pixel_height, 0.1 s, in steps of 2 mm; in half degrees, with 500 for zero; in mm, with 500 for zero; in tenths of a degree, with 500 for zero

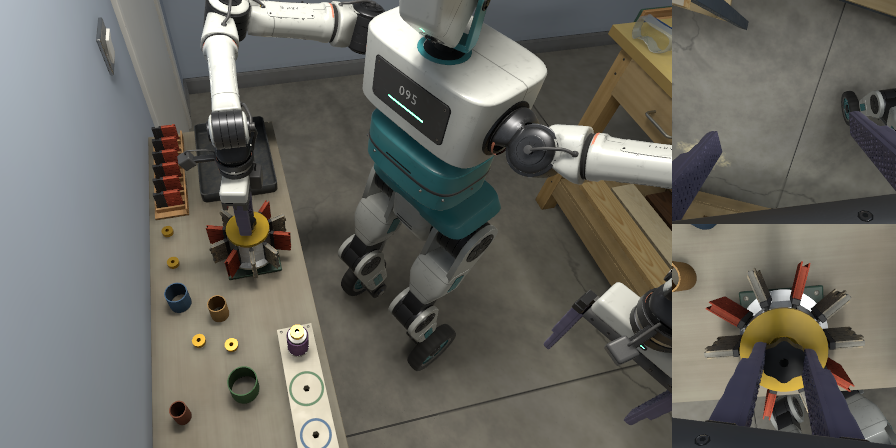R -160 824 615, 0 100 0, -1 0 100, 36. L 399 685 243, 0 100 0, -62 0 79, 128. Base. Camera 1812, 3 80 60, 100 -4 0

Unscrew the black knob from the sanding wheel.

R245219496500446500464 L592375564 B500500500
